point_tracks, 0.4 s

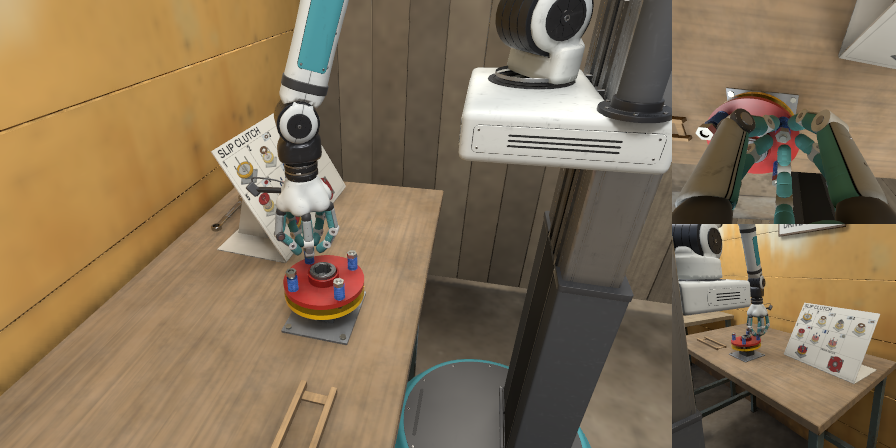R -54 41 845, 5 86 51, 91 -25 34, 29, tips 0 -22 147, 21 -7 146, 13 18 146, -13 19 147, -22 -7 146. Base. Camera 591, -4 -86 -51
0: (302.3, 189.2, 0.784)
1: (295.9, 247.3, 0.837)
2: (318.9, 240.7, 0.854)
3: (0.000, -0.022, 0.147)
4: (0.021, -0.007, 0.146)
5: (0.013, 0.018, 0.146)
6: (-0.013, 0.019, 0.147)
7: (-0.022, -0.007, 0.146)
base: (0.000, 0.000, 0.000)

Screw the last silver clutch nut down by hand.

0: (301.9, 187.0, 0.782)
1: (296.4, 246.7, 0.831)
2: (317.4, 237.6, 0.855)
4: (0.022, -0.007, 0.146)
5: (0.013, 0.019, 0.146)
6: (-0.013, 0.018, 0.147)
7: (-0.021, -0.007, 0.146)
